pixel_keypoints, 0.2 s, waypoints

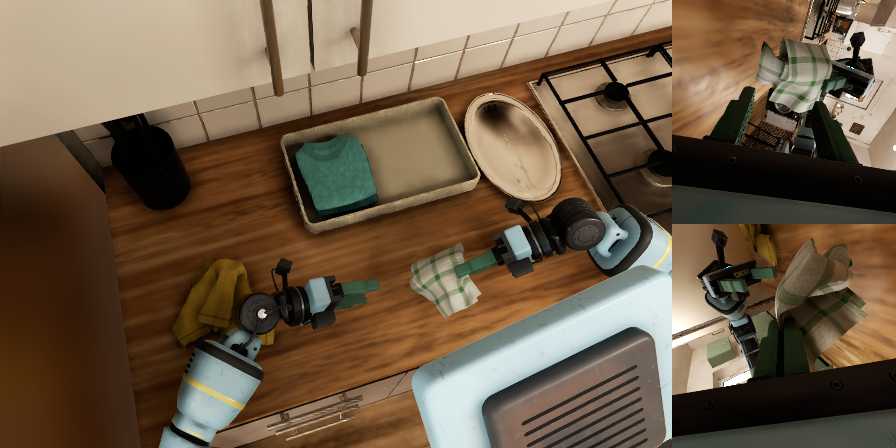R 229 85 941, -87 41 26, 39 28 87, 3. L 54 125 954, 91 -11 40, 30 -48 -82, 56. Base. Camera 1944, 1 -42 -91

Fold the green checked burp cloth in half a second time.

R689529499624567498627571503 L468616501536588501521611501 B500500500
